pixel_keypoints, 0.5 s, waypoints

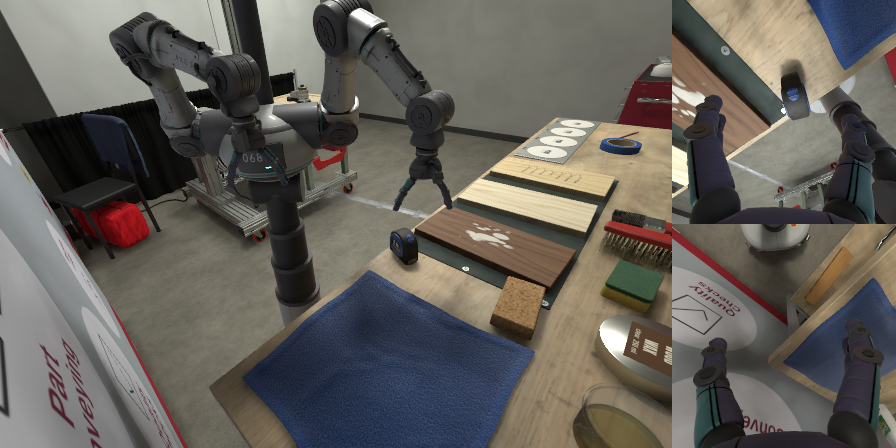R -143 -79 568, 8 84 53, 100 -7 -4, 83, tips 0 -50 96, 8 49 97, -8 49 97. L 166 -37 602, 8 84 54, -100 7 4, 83, tips 0 50 96, 8 -49 97, -8 -49 97. Camera 456, -8 -84 -54

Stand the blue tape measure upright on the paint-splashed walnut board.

R408350521 L589395518
